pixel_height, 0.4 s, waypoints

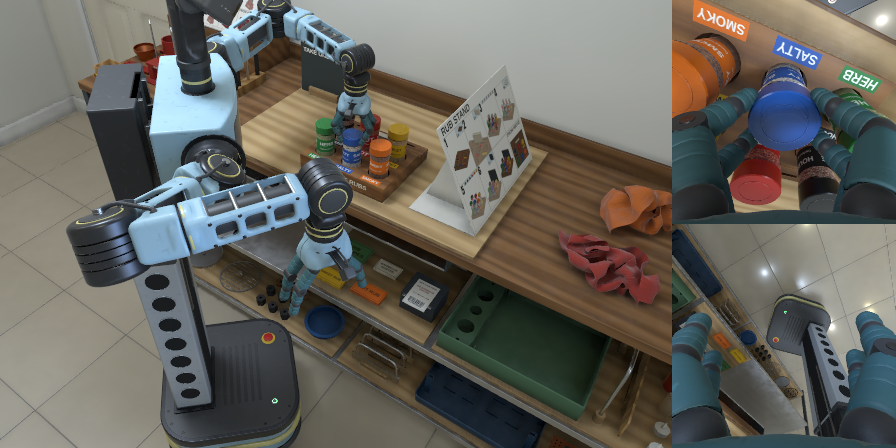R -6 713 621, 0 100 0, -88 0 -48, 112, tips 19 -66 131, 19 66 131, -19 66 131, -19 -66 131. L 64 821 1260, -1 100 0, -97 0 24, 39, tips 20 27 130, 19 -28 131, -19 -27 131, -19 28 131. Base. Camera 966, 1 67 74, 100 -2 0

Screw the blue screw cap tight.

R324286253500500500500t500500500i500500500m500500500r500500500 L352137138500501501510t500505500i500495500m500495500r500505500 B500500500
